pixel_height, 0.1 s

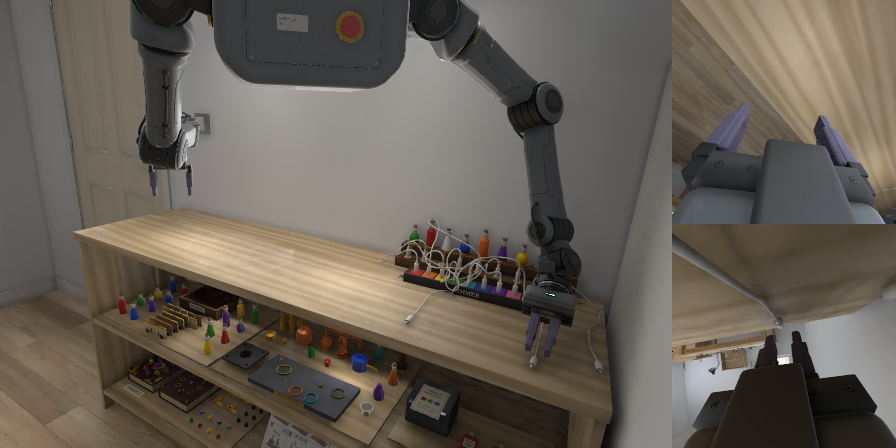R 415 439 701, -46 57 -68, 83 0 -56, 23. L -511 273 1264, 0 100 0, 98 0 21, 94. Base. Camera 479, 1 28 96, 100 -3 0

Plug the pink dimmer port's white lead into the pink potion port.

R535351024500500500500 L172190206 B500500500
